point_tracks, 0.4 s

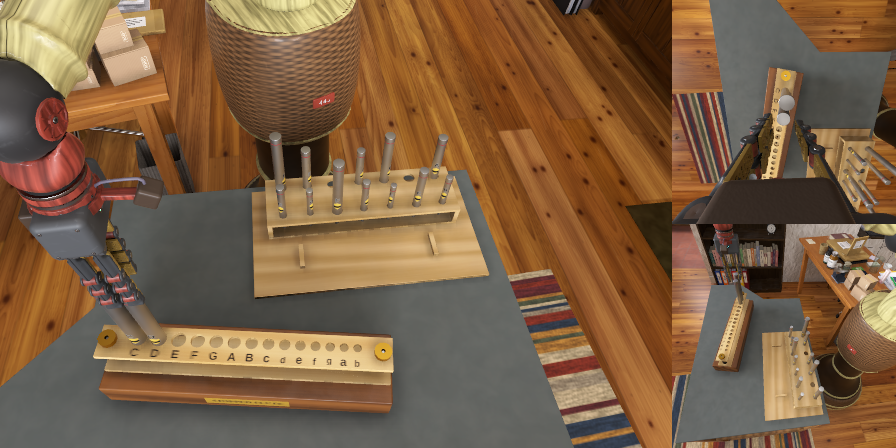R -273 71 615, -2 59 81, -17 -80 57, 35. Camera 860, 2 -59 -81
0: (85.1, 223.9, 0.518)
1: (120.5, 297.7, 0.599)
2: (124.2, 260.3, 0.631)

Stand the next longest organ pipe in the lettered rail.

0: (126.8, 154.9, 0.546)
1: (161.2, 232.7, 0.630)
2: (151.8, 202.5, 0.658)
